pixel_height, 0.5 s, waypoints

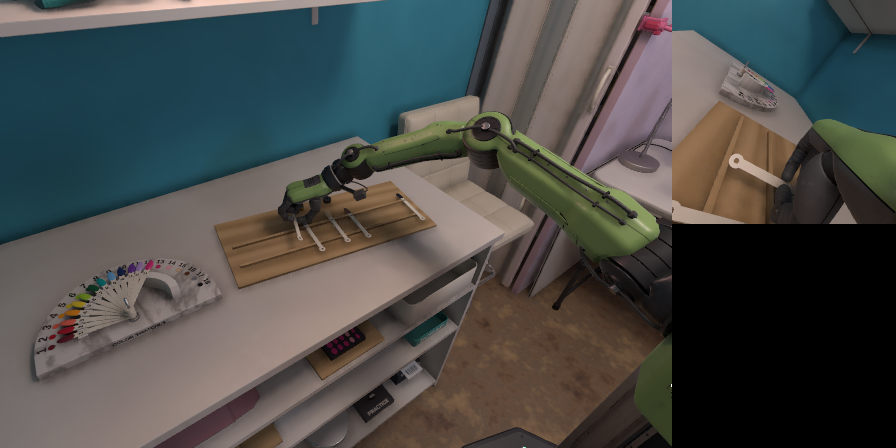R -79 617 746, -29 96 -2, -94 -29 -20, 0, tips 18 35 107, 19 55 107, 6 44 71, -10 40 63. Base. Camera 659, 3 64 77, 100 -4 0

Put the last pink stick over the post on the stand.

R278203074506539551500t500501499i500499500m500500501r500500500
